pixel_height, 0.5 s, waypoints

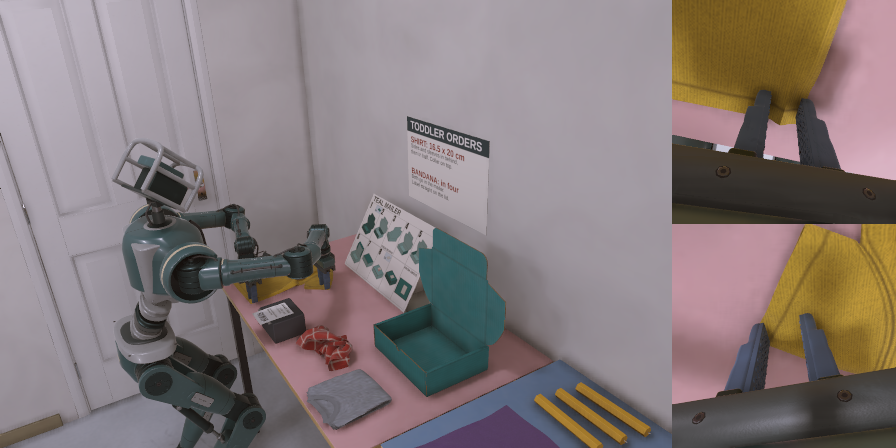R -122 1041 1801, 1 100 1, -49 0 87, 28. L -380 1041 1739, 0 100 0, 51 0 -86, 24. Base. Camera 1055, -3 41 91, 100 8 0

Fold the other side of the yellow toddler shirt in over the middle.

R324284010500500501488 L252297011500500500493 B500500500
